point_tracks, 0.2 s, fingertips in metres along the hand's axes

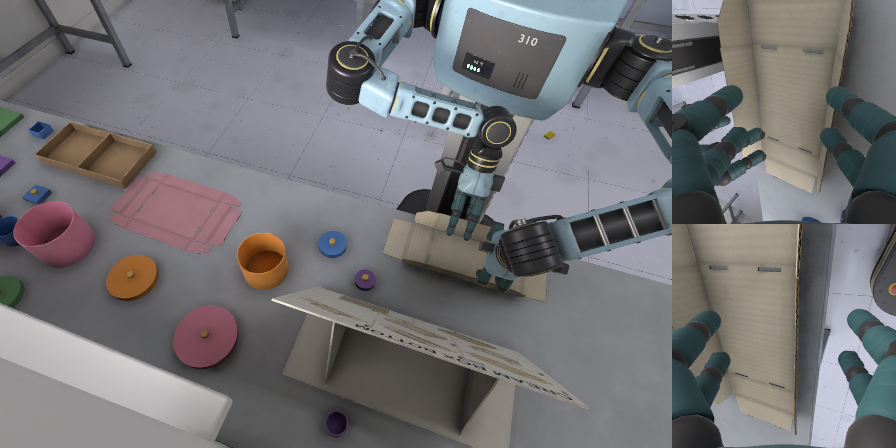R 284 -10 888, -12 81 57, 33 -51 80, 92, tips 19 -54 131, 19 54 131, -19 54 131, -19 -53 131. L 316 66 777, 17 14 98, -31 95 -8, 60, tips 18 38 131, 19 -38 131, -19 -38 131, -19 39 131. Base. Camera 781, -1 -57 -82
0: (477.7, 171.6, 0.820)
1: (458.2, 231.4, 0.844)
2: (461.9, 206.8, 0.932)
3 thumb: (0.019, -0.054, 0.131)
4 index: (0.019, 0.054, 0.131)
5 middle: (-0.019, 0.054, 0.131)
6 ring: (-0.019, -0.053, 0.131)
10: (510.7, 252.7, 0.659)
11: (488.9, 275.8, 0.773)
12: (499.9, 237.3, 0.780)
13 thumb: (0.018, 0.038, 0.131)
14 index: (0.019, -0.038, 0.131)
15 middle: (-0.019, -0.038, 0.131)
16 ring: (-0.019, 0.039, 0.131)
base: (0.000, 0.000, 0.000)

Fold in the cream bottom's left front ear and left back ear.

0: (478.4, 170.3, 0.817)
1: (458.8, 230.2, 0.841)
2: (462.4, 206.0, 0.929)
3 thumb: (0.019, -0.051, 0.131)
4 index: (0.019, 0.052, 0.131)
5 middle: (-0.019, 0.052, 0.131)
6 ring: (-0.019, -0.051, 0.131)
10: (514.8, 250.4, 0.660)
11: (491.9, 276.1, 0.773)
12: (503.0, 236.3, 0.782)
13 thumb: (0.018, 0.041, 0.131)
14 index: (0.019, -0.041, 0.131)
15 middle: (-0.019, -0.041, 0.131)
16 ring: (-0.019, 0.041, 0.131)
